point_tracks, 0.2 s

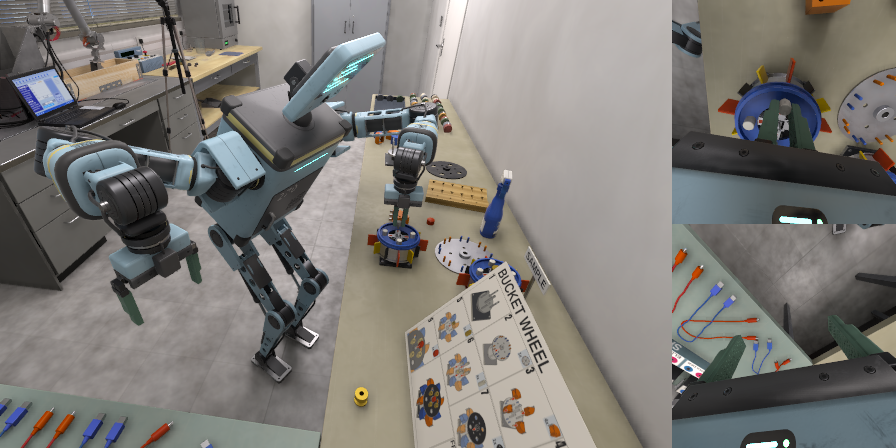R -304 129 621, -3 82 56, 54 -46 70, 110. L 199 -6 1082, -2 83 56, 99 8 -8, 14. Base. Camera 708, 3 -82 -57
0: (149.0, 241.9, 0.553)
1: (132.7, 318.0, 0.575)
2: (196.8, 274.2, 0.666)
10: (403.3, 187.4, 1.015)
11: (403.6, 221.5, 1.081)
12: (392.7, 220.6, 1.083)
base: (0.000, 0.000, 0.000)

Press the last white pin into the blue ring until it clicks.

0: (149.2, 242.0, 0.553)
1: (132.9, 318.2, 0.575)
2: (197.0, 274.3, 0.666)
10: (403.0, 190.9, 1.022)
11: (400.9, 224.3, 1.089)
12: (394.5, 223.8, 1.090)
